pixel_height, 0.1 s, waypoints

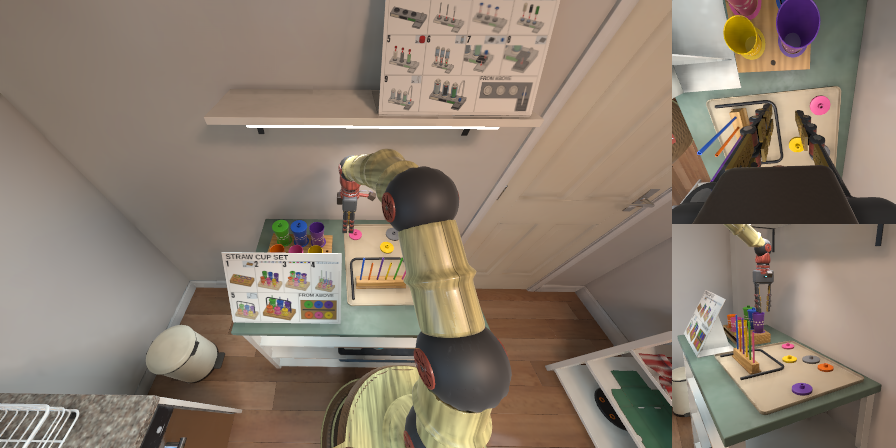R 52 700 621, 0 100 0, 5 0 100, 37. Base. Camera 916, 0 75 67, 100 0 0

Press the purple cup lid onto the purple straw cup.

R366230194500500500500 B500500500
